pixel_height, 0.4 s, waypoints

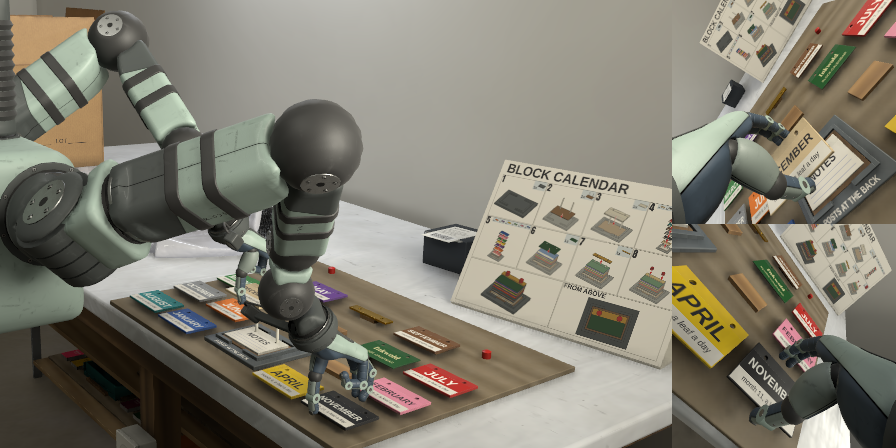R 20 533 1124, 0 100 1, 79 -1 62, 65, tips 12 0 104, 20 78 105, 5 78 105, -8 34 55. L -104 462 1347, -2 100 3, -79 0 -61, 54, tips 13 -6 104, 20 -73 105, 5 -73 105, -8 -35 49. Base. Camera 566, 1 25 97, 100 -4 0

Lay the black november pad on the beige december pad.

R335402026500500500475t500509500i500491500m500491500r500500500 L260300092500500500485t500493500i500502500m500504499r500500500 B500500500
